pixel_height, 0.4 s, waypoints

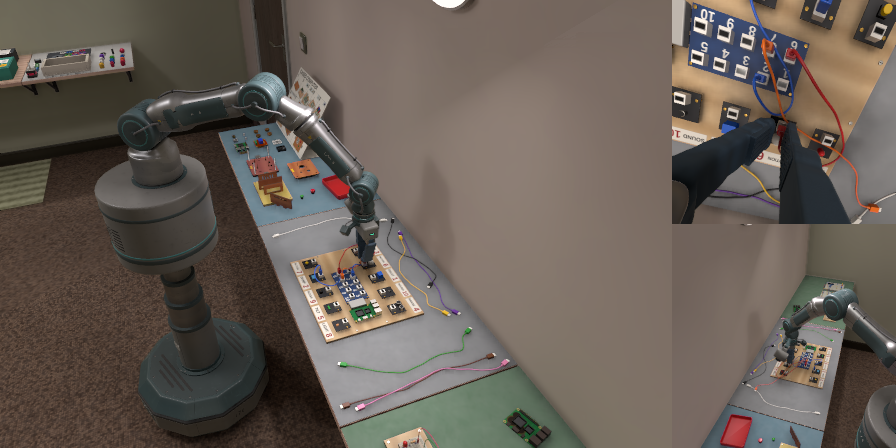R 60 1009 1231, 0 100 1, -35 0 94, 13. Base. Camera 1063, -2 58 81, 100 3 0

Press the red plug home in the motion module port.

R363255051500500500500
